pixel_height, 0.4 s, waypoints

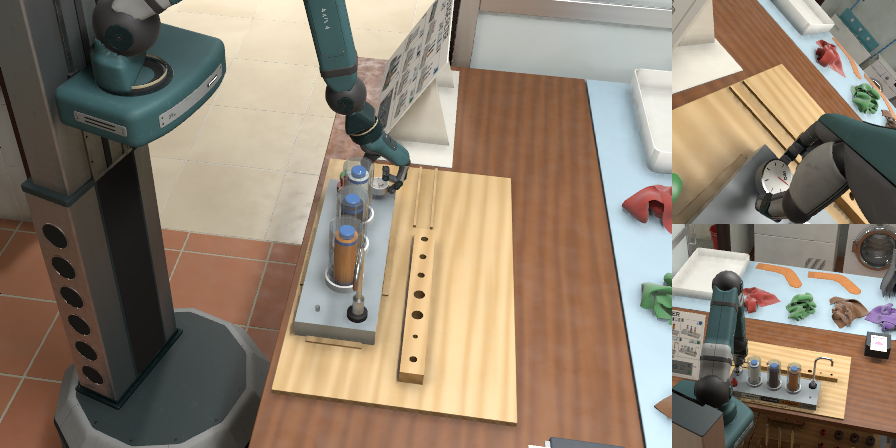R 120 1024 1278, -16 99 0, 99 16 -4, 27, tips 17 16 124, 15 69 125, 7 45 69. Base. Camera 1096, 2 66 75, 100 -3 0

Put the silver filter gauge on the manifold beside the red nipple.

R380185073500500501497t481504500i519497500m500500499 B500500500
